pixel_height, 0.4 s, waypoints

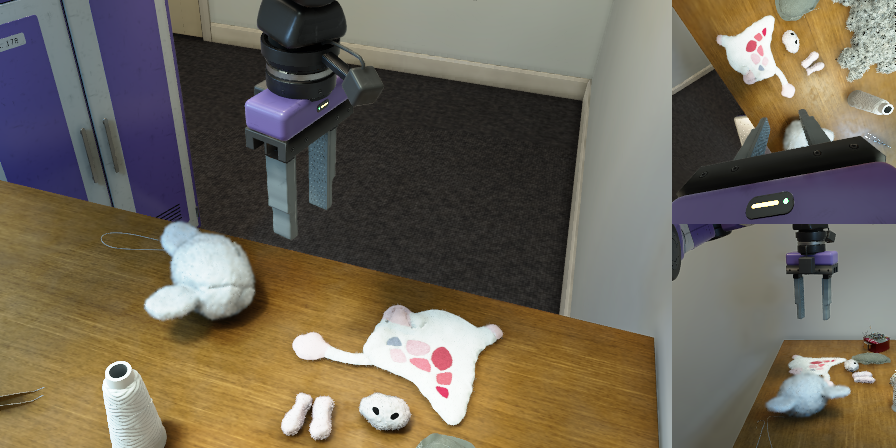R -30 413 547, -1 100 0, -56 0 -83, 51. Camera 601, 1 62 78, 100 -1 0

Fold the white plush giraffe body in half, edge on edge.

R386237144500494499484
